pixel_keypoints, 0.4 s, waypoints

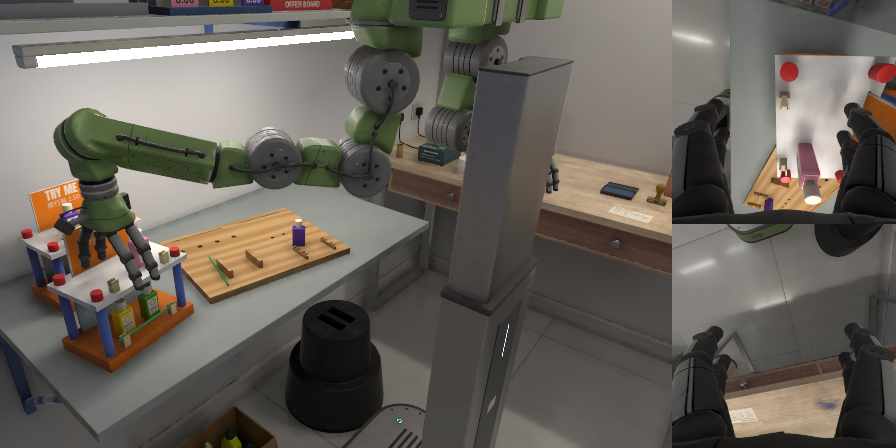R 630 -138 1577, -2 90 44, -59 -36 72, 126, tips 18 -74 147, 18 74 147, -18 74 147, -18 -74 147. L -405 82 913, 1 89 46, -87 -22 44, 126, tips 18 73 147, 18 -73 147, -18 -73 147, -18 73 147. Base. Camera 677, 2 -90 -44

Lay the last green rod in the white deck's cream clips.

R700381500713445500674425499m500500500r500500500 L274465503260539495314565510t500489501i500508500m500508500r500491500 B501500500
